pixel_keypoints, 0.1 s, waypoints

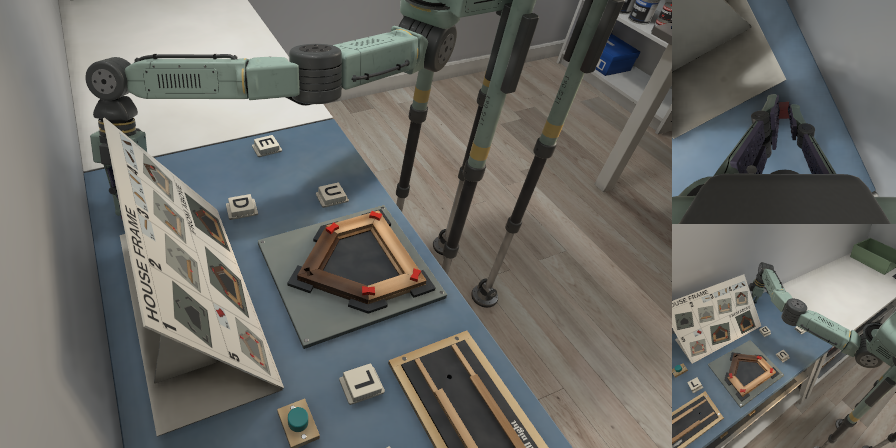R -413 -35 1015, -6 91 41, -100 -8 3, 13. Base. Camera 755, 4 -70 -72

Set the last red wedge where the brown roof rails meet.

R283361477295452478285451478 B499500500
